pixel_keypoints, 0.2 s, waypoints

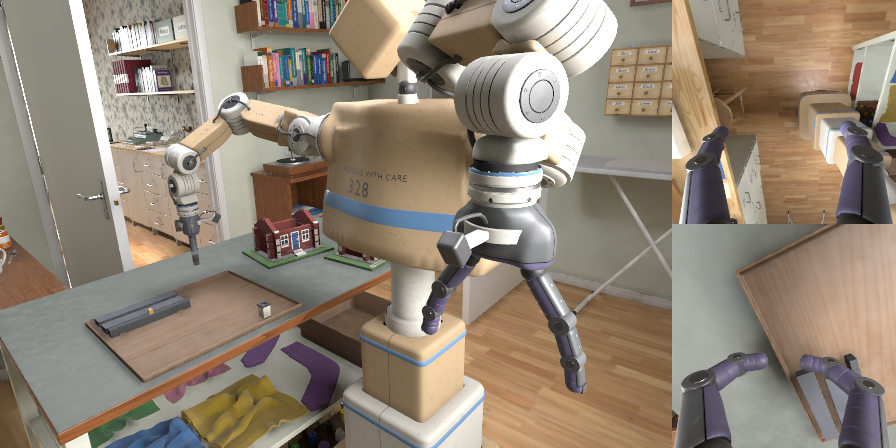R -408 112 1359, 6 95 30, 33 27 -90, 33, tips 0 -25 130, 0 24 131. L 155 119 452, 5 95 30, -71 -17 68, 126, tips 0 75 146, 0 -74 147. Base. Camera 575, -5 -95 -30

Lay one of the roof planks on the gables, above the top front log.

R332517468338574465341581472i500500500 L664505500595644500737724500 B500500500
